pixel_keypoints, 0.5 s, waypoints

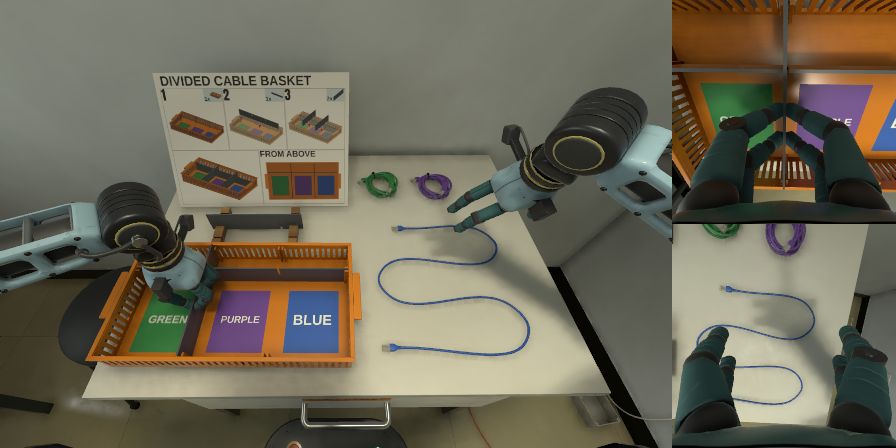R 277 -24 517, 4 33 94, 98 -18 3, 112, tips 19 -66 131, 19 66 131, -19 66 131, -19 -66 131. L -253 128 535, -2 62 79, 100 2 1, 0, tips 19 7 130, 19 -5 131, -19 -5 131, -19 7 130. Base. Head 0 52. Camera 1319, 0 -62 -79

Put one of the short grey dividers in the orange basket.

R696430500619489500691468500t500500500i500500500m500500500r500500500 L337558523368608519358607519t500477486i500536472m500536472r500465473 B500500500 E500500
